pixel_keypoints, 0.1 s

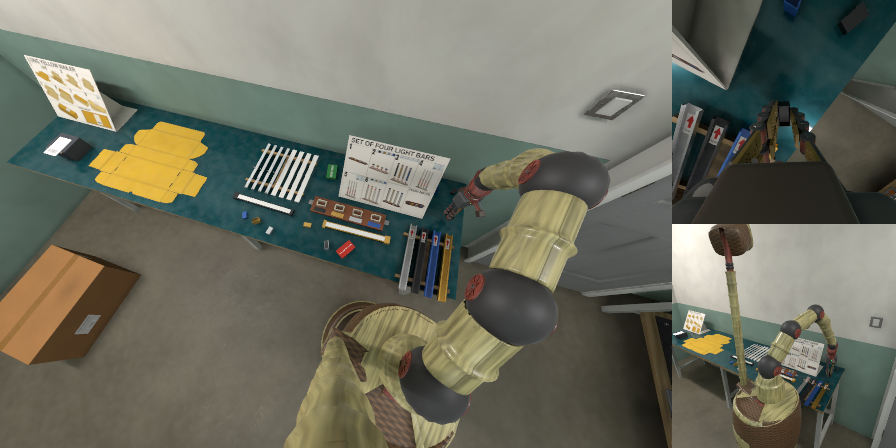R 525 -44 1021, 1 40 92, 96 -25 10, 19. Base. Head 31 66. Camera 1723, 0 -40 -92

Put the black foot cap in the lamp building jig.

R622465463605486468611484467 B500500500
